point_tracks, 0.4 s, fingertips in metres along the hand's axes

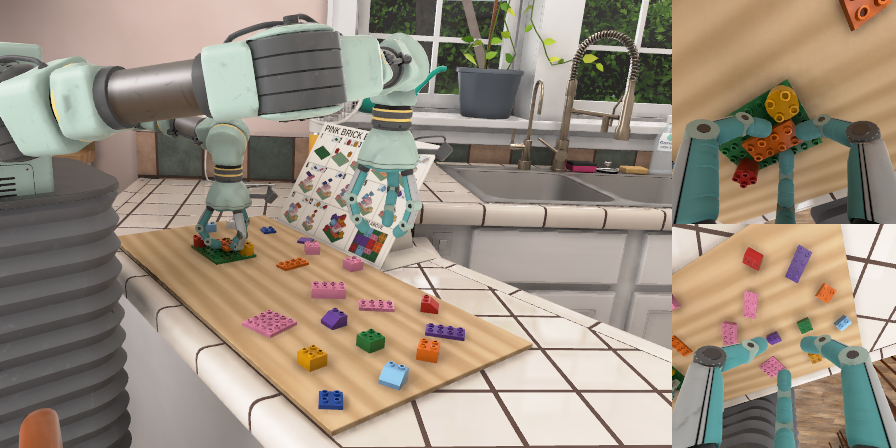R 74 -1 893, -5 96 28, -30 26 -92, 44, tips 0 -30 146, 26 15 146, -26 15 146. L -232 51 1240, -4 96 27, 60 24 -76, 31, tips 0 22 131, 22 -11 132, -22 -9 132. Base. Camera 442, 5 -96 -28
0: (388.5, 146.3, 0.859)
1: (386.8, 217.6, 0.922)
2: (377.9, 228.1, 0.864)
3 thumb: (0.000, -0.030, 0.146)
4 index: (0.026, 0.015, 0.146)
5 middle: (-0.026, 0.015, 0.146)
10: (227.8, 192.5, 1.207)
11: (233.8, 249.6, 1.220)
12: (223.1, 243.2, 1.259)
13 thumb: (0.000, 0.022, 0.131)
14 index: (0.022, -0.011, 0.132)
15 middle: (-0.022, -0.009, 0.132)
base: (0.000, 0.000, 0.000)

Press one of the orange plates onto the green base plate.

0: (388.7, 146.3, 0.859)
1: (387.0, 217.5, 0.922)
2: (378.0, 228.1, 0.863)
3 thumb: (0.000, -0.029, 0.146)
10: (228.0, 197.2, 1.210)
11: (232.4, 253.2, 1.229)
12: (224.8, 248.5, 1.257)
13 thumb: (0.000, 0.019, 0.130)
14 index: (0.011, -0.007, 0.126)
15 middle: (-0.011, -0.008, 0.127)
